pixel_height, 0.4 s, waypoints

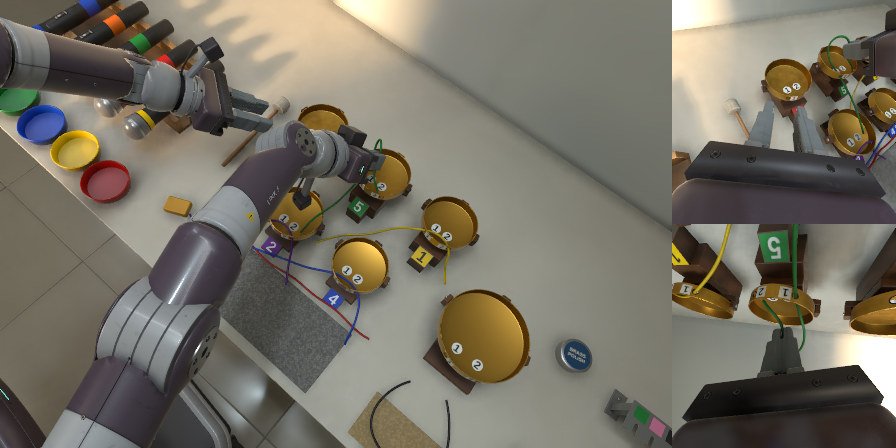R 128 621 395, 66 65 38, -68 31 66, 3. L -73 620 473, 80 57 20, 25 -1 -97, 30. Camera 749, 9 91 40, 100 -10 0

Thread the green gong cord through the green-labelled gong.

R373159129497503495497 L260115130500500500500
